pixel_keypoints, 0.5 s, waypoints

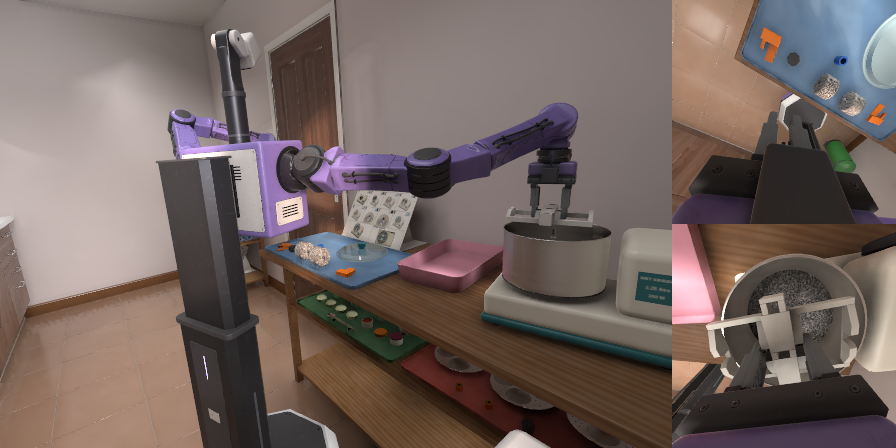R 521 -28 825, 7 97 23, 79 9 -60, 51. L -276 -138 1484, 7 97 22, 83 6 -55, 20. Base. Camera 463, -7 -97 -22

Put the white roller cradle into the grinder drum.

R720416488703489485732492489 L434411500 B500500500
